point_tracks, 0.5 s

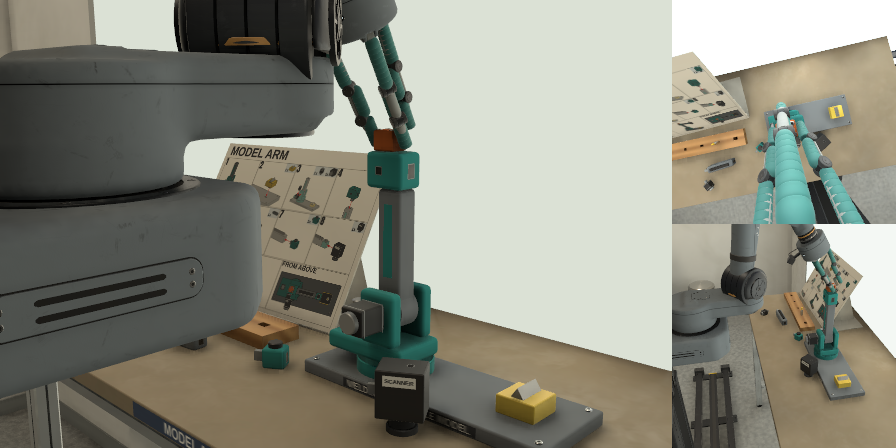R 72 -116 892, 35 78 51, 92 -19 -35, 38. Base. Camera 373, -1 -98 -19
0: (360.7, 40.1, 0.830)
1: (371.5, 134.3, 0.902)
2: (416.0, 123.3, 0.882)
base: (0.000, 0.000, 0.000)

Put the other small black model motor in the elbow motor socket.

0: (360.1, 41.1, 0.829)
1: (367.8, 135.8, 0.903)
2: (420.0, 122.5, 0.880)
